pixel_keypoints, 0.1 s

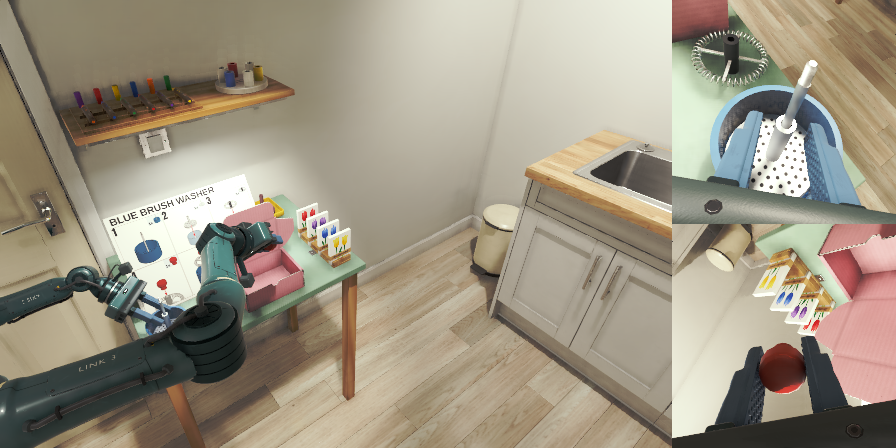R -155 48 1006, 39 6 92, -81 49 31, 28. L -455 238 1082, 83 49 26, -9 58 -81, 34. Base. Camera 900, -1 -81 -58

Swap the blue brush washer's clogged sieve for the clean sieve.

R406526500441523501429534498 L279586476320633478329607485 B500500500
